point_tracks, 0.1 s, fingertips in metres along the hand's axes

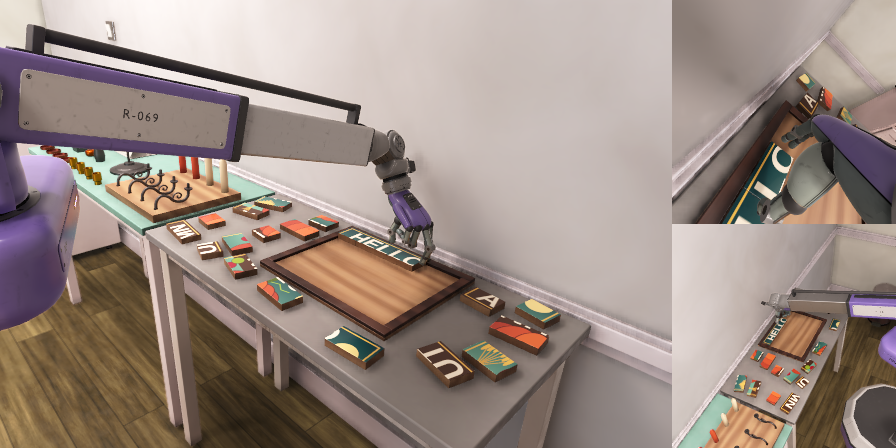R 166 54 1092, -15 86 49, 68 45 -58, 81, tips 15 -1 122, 24 95 122, 6 95 123, -8 31 78, -18 33 70. Base. Camera 1258, 2 -92 -40
0: (420.7, 200.3, 1.032)
1: (391.6, 236.6, 1.121)
2: (425.9, 258.0, 1.062)
3 thumb: (0.015, -0.001, 0.122)
4 index: (0.024, 0.095, 0.122)
5 middle: (0.006, 0.095, 0.123)
6 ring: (-0.008, 0.031, 0.078)
7 little: (-0.018, 0.033, 0.070)
base: (0.000, 0.000, 0.000)

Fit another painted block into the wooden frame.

0: (421.9, 195.0, 1.005)
1: (391.4, 234.2, 1.088)
2: (427.8, 253.7, 1.037)
3 thumb: (0.015, 0.002, 0.122)
4 index: (0.024, 0.092, 0.123)
5 middle: (0.006, 0.092, 0.123)
6 ring: (-0.008, 0.031, 0.077)
7 little: (-0.018, 0.033, 0.071)
